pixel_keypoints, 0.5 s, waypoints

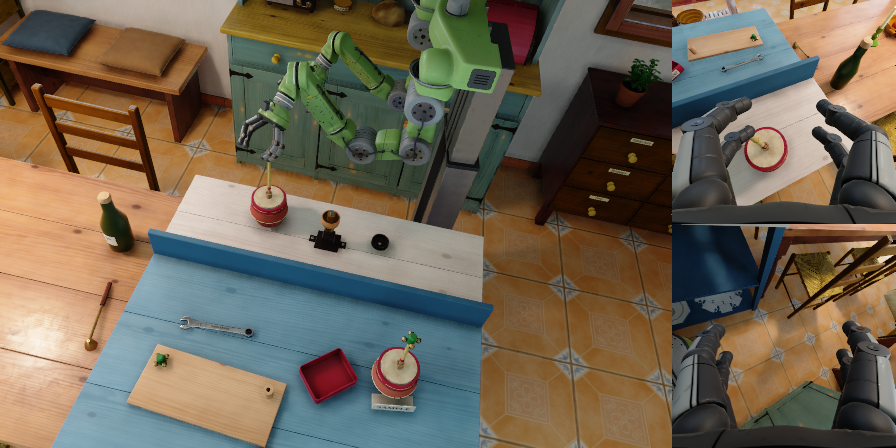R -152 -483 1928, -66 67 34, -72 -70 -1, 126, tips 18 -74 147, 18 74 147, -18 74 147, -18 -74 147. L -239 -221 1520, -52 85 7, -80 -52 31, 71, tips 18 43 146, 18 -44 147, -18 -43 146, -18 44 147. Base. Camera 1363, 9 -62 -78

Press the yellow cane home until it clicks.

R479271500 L438347512407387512429409512t500500500i500500500m500499502r500500500 B500500500
